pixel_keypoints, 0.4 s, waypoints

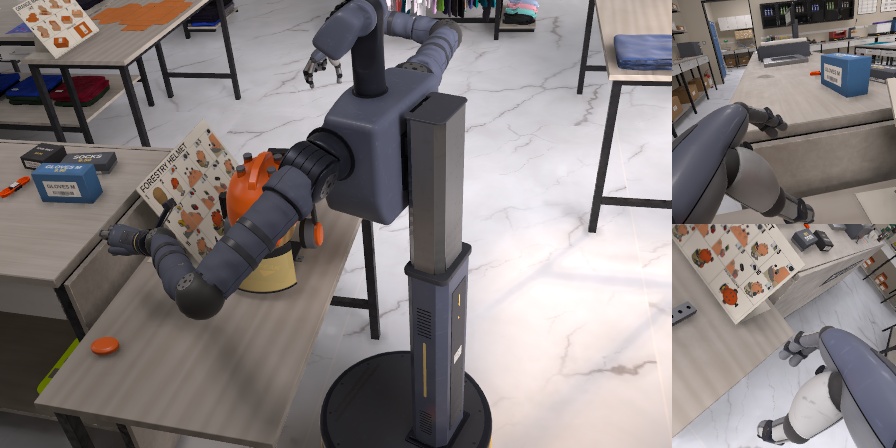R -35 -458 2090, 8 81 58, -99 14 -5, 72, tips 15 3 125, 24 91 126, 6 90 125, -10 41 66, -21 39 60. L -535 46 1685, -19 25 95, 94 32 10, 88, tips 15 4 125, 24 -98 126, 7 -99 125, -10 -40 66, -21 -39 59. Base. Camera 1163, -9 -81 -58

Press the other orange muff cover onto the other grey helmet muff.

R485233500501284500476289500t500500500i500500500r500500499l500500500 L289512496312541495276521497t500496500i500504500m500505500r500500500l500500499 B500500500
